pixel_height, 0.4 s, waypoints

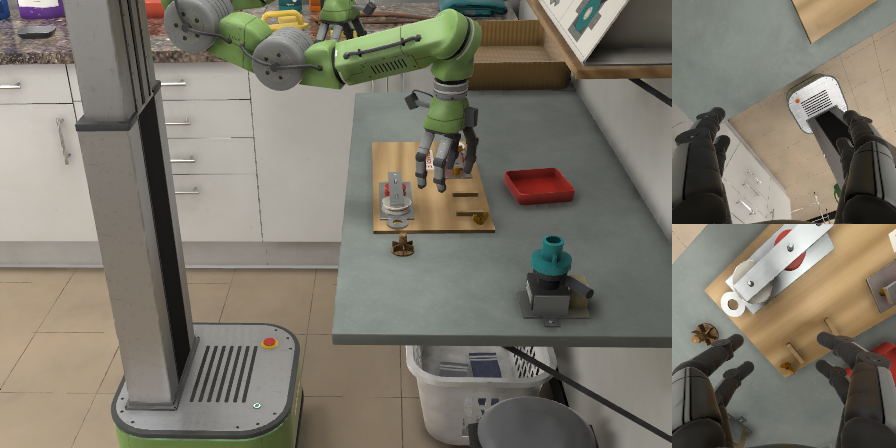R 183 634 1345, -1 100 0, 60 1 80, 81, tips 18 -53 146, 18 45 146, -18 46 147, -18 -45 146. L -4 559 1811, 0 100 -2, -57 -2 -82, 126, tips 18 74 147, 18 -74 147, -18 -74 147, -18 74 147. Base. Camera 726, -1 48 88, 100 3 0

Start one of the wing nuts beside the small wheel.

R474183085501420499469t500514500i500481500m500481500r500519500 L340058167 B500500500
